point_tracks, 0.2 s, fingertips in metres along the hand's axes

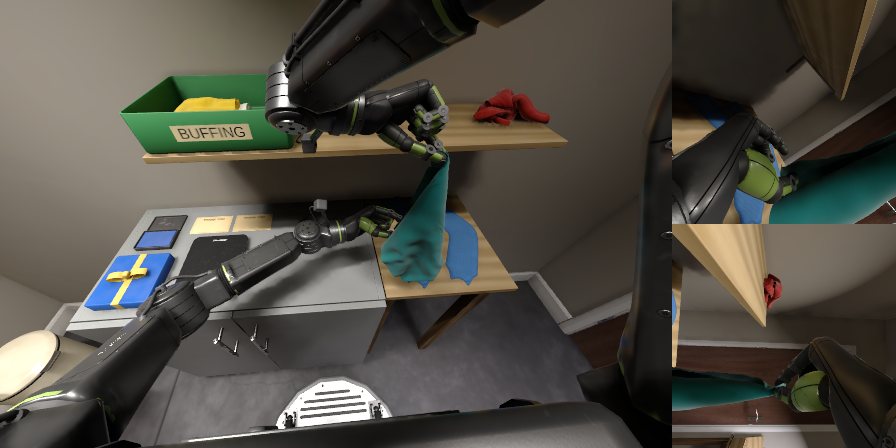R 155 -106 339, 77 64 10, 60 -76 26, 0, tips 12 41 125, 17 53 126, 6 45 63, -10 43 56, -22 42 51. L 155 10 546, 92 30 -26, -40 69 -61, 14, tips 15 -26 124, 16 -67 125, 6 -43 74, -10 -40 66, -21 -39 59. Base. Camera 1379, 0 -67 -75
0: (378.2, 98.0, 0.327)
1: (434.2, 157.4, 0.336)
2: (440.5, 148.4, 0.342)
3 thumb: (0.012, 0.041, 0.125)
4 index: (0.017, 0.053, 0.126)
5 middle: (0.006, 0.045, 0.063)
6 ring: (-0.010, 0.043, 0.056)
7 little: (-0.022, 0.042, 0.051)
10: (352.3, 212.7, 0.577)
11: (396.9, 231.9, 0.536)
12: (400.0, 222.2, 0.556)
13 thumb: (0.015, -0.026, 0.124)
14 index: (0.016, -0.067, 0.125)
15 middle: (0.006, -0.043, 0.074)
16 ring: (-0.010, -0.040, 0.066)
17 little: (-0.021, -0.039, 0.059)
base: (0.000, 0.000, 0.000)

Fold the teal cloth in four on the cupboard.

3 thumb: (0.016, 0.055, 0.120)
4 index: (0.019, 0.038, 0.120)
7 little: (-0.021, 0.041, 0.051)
10: (352.3, 212.9, 0.576)
11: (397.1, 231.7, 0.536)
12: (399.9, 223.0, 0.554)
13 thumb: (0.015, -0.030, 0.124)
14 index: (0.015, -0.064, 0.125)
15 middle: (0.006, -0.043, 0.073)
16 ring: (-0.010, -0.040, 0.065)
